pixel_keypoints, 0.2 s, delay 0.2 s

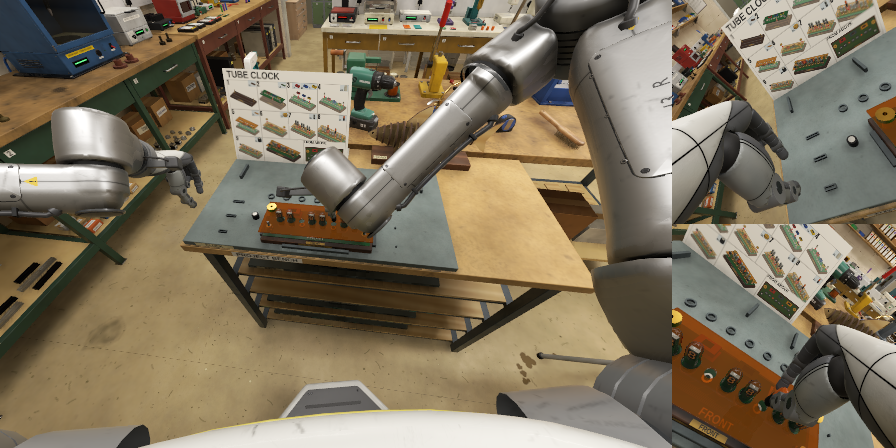R -6 -34 593, 1 60 80, 12 -80 59, 0, tips 17 41 133, 17 61 135, 7 49 68, -11 47 60. L -332 -67 563, 0 65 76, 6 76 -64, 17, tips 15 -28 134, 16 -76 136, 7 -47 80, -11 -44 71. Base. Head -4 50. Camera 551, 0 -64 -77

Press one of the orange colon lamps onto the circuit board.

R495424507496484505497475505t504537481i508463478m500500500r500500500 L333390502357466497363447505t500500500i500500500m500500499r500500499
